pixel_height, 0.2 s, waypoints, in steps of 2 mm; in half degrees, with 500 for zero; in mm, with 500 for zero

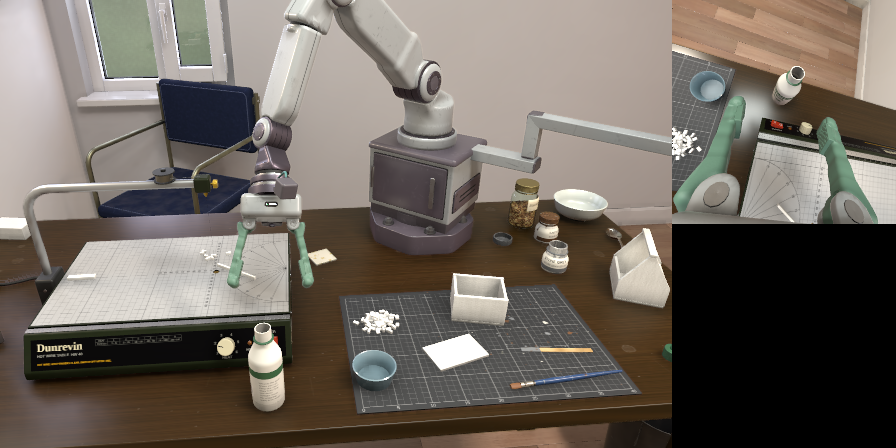R -96 421 625, 1 78 -63, -99 -5 -8, 90. Camera 1330, 0 47 88, 100 0 0

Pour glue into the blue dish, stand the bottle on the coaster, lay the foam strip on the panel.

R266315431499509494500
